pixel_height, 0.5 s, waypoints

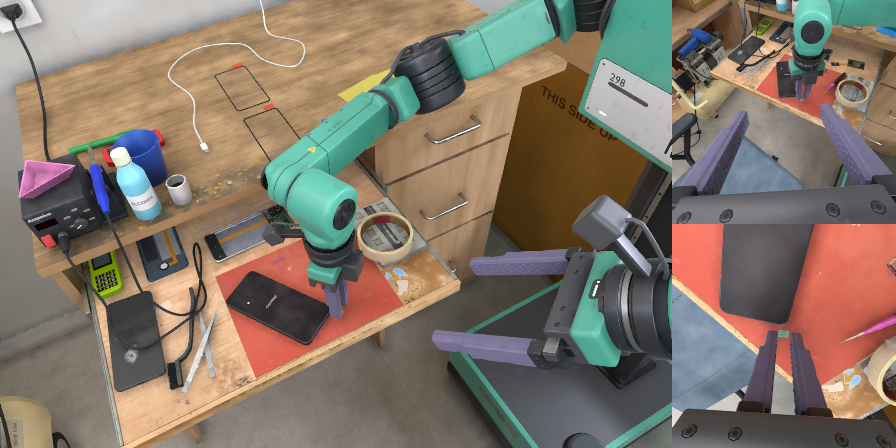R -48 659 419, 0 100 0, 37 0 93, 14. L 92 412 259, -67 59 45, 52 -5 85, 80. Camera 686, -6 75 66, 100 8 0

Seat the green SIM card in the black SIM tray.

R338307017500500500500 L465300273500500500500
